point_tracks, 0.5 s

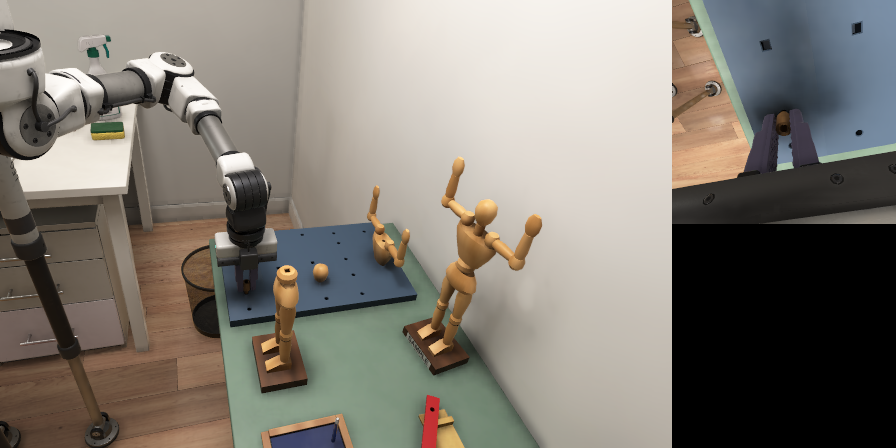R -182 121 918, -11 80 58, 95 -8 30, 14. Base. Camera 1457, 11 -81 -58
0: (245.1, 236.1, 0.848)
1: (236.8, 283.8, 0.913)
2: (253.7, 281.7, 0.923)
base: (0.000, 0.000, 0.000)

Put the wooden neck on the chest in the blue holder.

0: (285.0, 201.3, 0.844)
1: (277.2, 251.3, 0.911)
2: (287.0, 250.3, 0.917)
